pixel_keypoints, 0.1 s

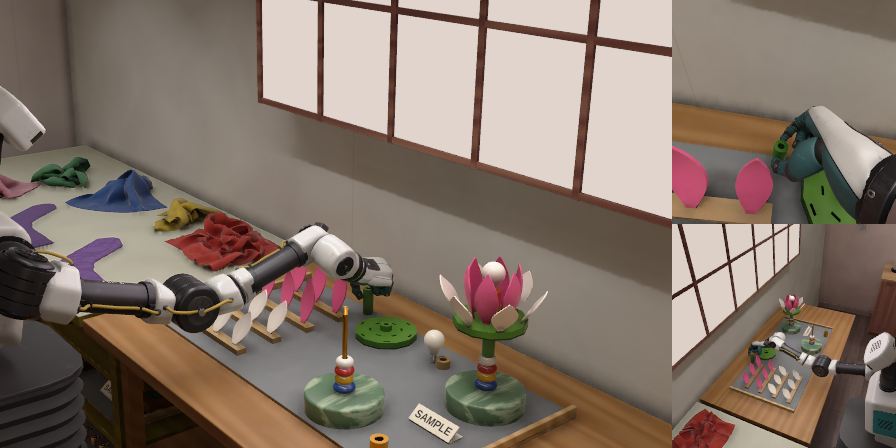R 74 150 2154, -4 65 76, 89 -33 33, 17, tips 15 24 124, 15 68 126, 6 43 74, -10 40 66, -21 39 59. Base. Camera 915, 1 -94 -33

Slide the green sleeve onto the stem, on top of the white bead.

R536550500526603501538596500t500503500i500494500m500500500r500500500l500500500
